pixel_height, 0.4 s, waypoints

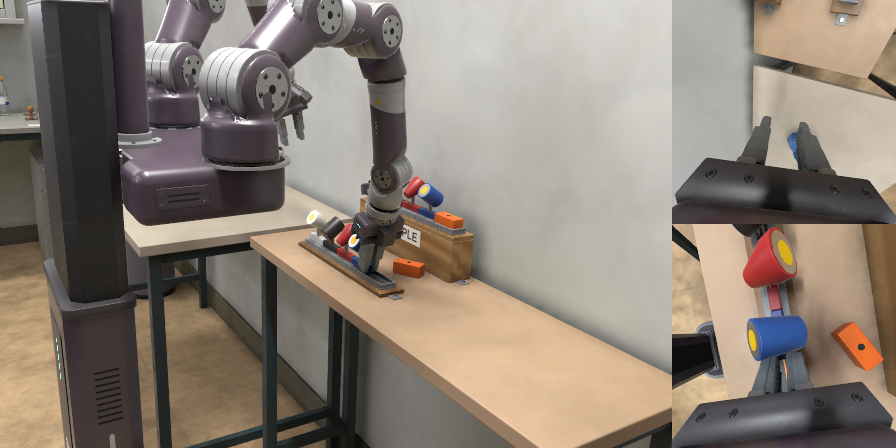R 81 467 1272, -15 94 30, 87 -2 49, 14. L -108 267 1667, 15 94 30, -84 28 -46, 37. Base. Camera 507, 1 29 96, 100 -3 0

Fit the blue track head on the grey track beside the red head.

R367262039500500500523 L291136240 B500500500
